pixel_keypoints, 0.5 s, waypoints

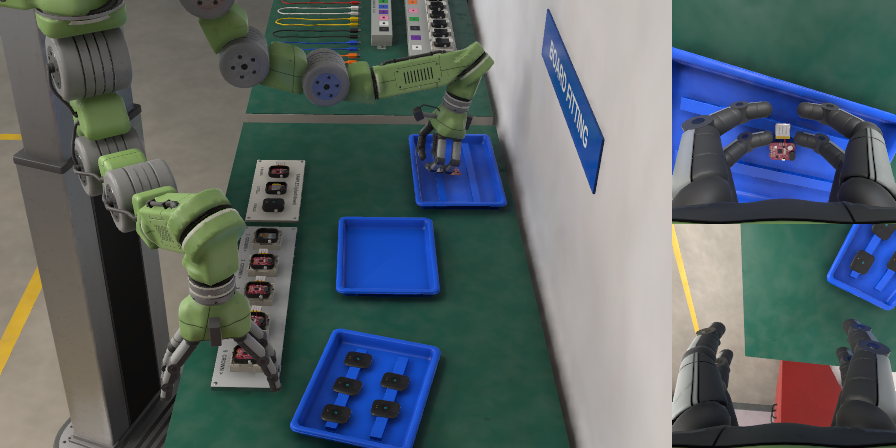R -158 212 1298, 0 83 55, 99 -7 10, 126, tips 18 -74 147, 18 74 147, -18 74 147, -18 -74 147. L 212 -128 2100, -28 81 51, -24 -57 78, 24, tips 18 20 131, 18 -20 131, -18 -20 131, -18 20 131. Base. Camera 1883, 0 -83 -55

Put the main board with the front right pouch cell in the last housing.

R377626500331736500437722501i500500500m500500500 L611349504591413502596426505t500501500i500500500m500500499r500500500 B500499500
